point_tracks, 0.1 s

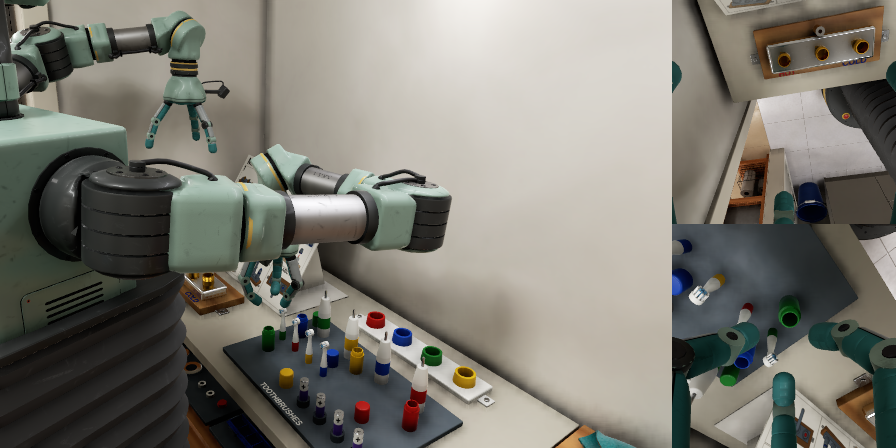R -118 133 975, -7 94 34, -83 -24 50, 40, tips 0 -28 147, 24 14 146, -24 14 146. L -348 -192 1220, -7 94 34, 85 23 -47, 142, tips 0 82 147, 71 -41 147, -71 -41 147. Base. Camera 593, 7 -94 -34
0: (273.3, 234.3, 0.935)
1: (284.1, 299.4, 0.960)
2: (259.2, 289.5, 0.990)
3: (0.000, -0.028, 0.147)
4: (0.024, 0.014, 0.146)
5: (-0.024, 0.014, 0.146)
10: (183.8, 87.8, 1.179)
11: (211.1, 146.3, 1.182)
12: (161.2, 135.5, 1.258)
13: (0.000, 0.082, 0.147)
14: (0.071, -0.041, 0.147)
15: (-0.071, -0.041, 0.147)
base: (0.000, 0.000, 0.000)

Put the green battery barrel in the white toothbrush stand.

0: (269.5, 256.7, 0.955)
1: (281.4, 318.9, 0.984)
2: (255.0, 309.6, 1.010)
3: (0.000, -0.028, 0.146)
4: (0.025, 0.014, 0.146)
5: (-0.025, 0.015, 0.146)
10: (183.9, 87.8, 1.180)
11: (211.1, 146.3, 1.182)
12: (161.2, 135.5, 1.258)
